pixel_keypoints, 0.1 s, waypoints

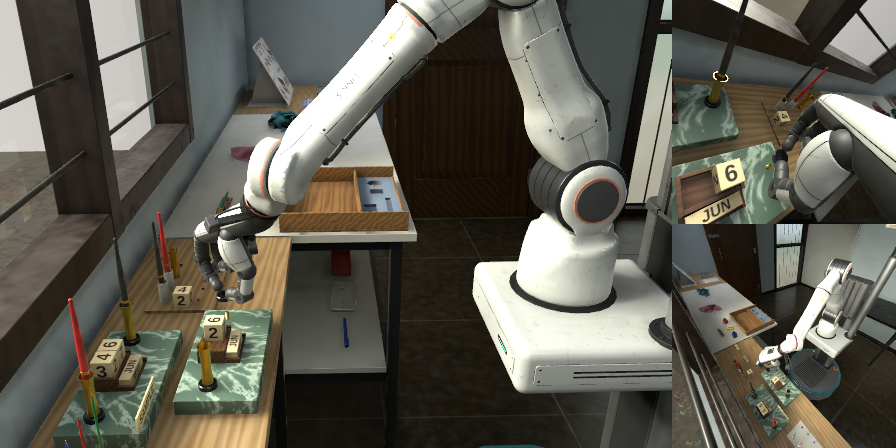R -190 124 1058, -1 91 41, -70 -30 65, 9, tips 25 45 154, 25 86 156, 9 64 89, -14 60 80, -31 60 72. Base. Camera 592, -1 -92 -39

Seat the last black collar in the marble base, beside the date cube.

R387526496395623499388616493t501507497i501493497m500500500r500500500l501499501 B500500500
